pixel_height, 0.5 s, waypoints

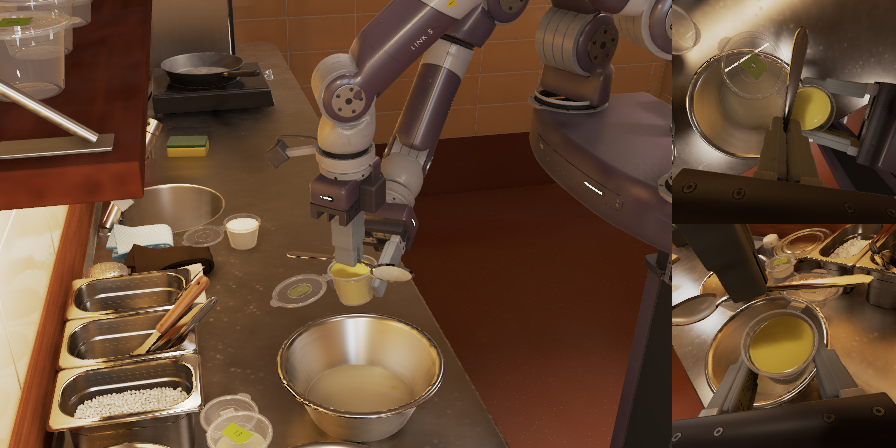R 27 533 867, -36 49 -80, -88 11 47, 56. L 15 465 827, 4 99 10, 49 -10 87, 6. Camera 676, 0 46 89, 100 0 0

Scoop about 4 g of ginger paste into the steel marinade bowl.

R356280144500500500492 L351256208509500515494
